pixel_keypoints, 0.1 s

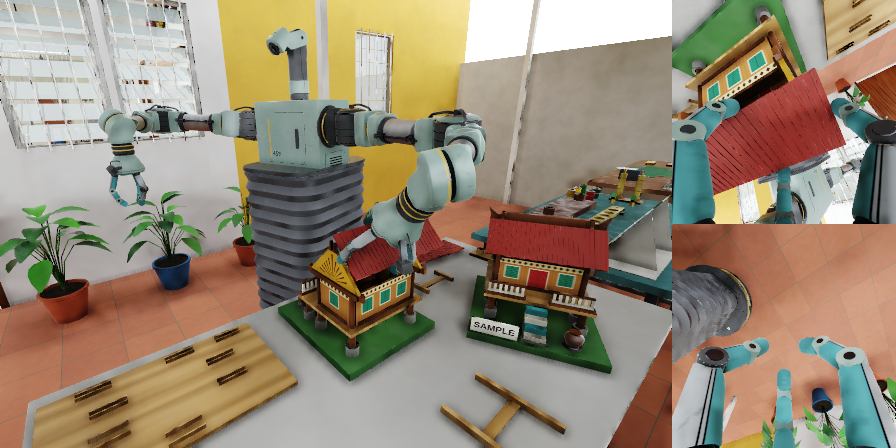R -657 -76 1075, 2 94 33, -92 -11 38, 40, tips 0 -28 146, 24 14 147, -25 14 146. L 67 48 651, -37 49 79, -82 24 -53, 113, tips 0 66 147, 55 -31 147, -57 -33 147. Base. Camera 530, -2 -94 -33

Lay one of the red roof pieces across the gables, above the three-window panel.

R291409500307465499292463502t500500501i500500500m500499501 L562513524508568528553541514t500499500i490502501m510503501 B500500500
